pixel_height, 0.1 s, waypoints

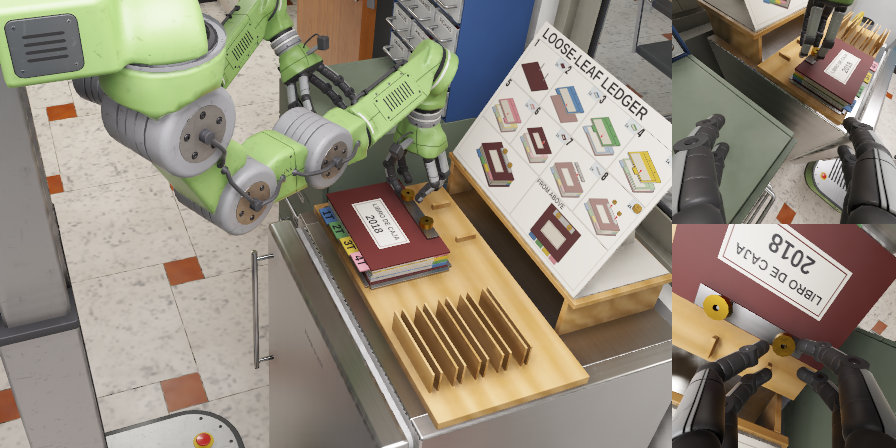R 192 930 1204, 0 100 0, -80 0 60, 30, tips 18 -23 146, 18 23 147, -18 23 146, -18 -23 146. L 30 895 1386, 56 69 -46, -54 -12 -83, 126, tips 18 74 147, 18 -74 147, -18 -74 147, -18 74 147. Base. Camera 1015, 3 65 76, 100 -5 0

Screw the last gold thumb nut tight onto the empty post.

R407184086501420500501t500500500i500499500m500500500r500501499 L328113120 B500500500
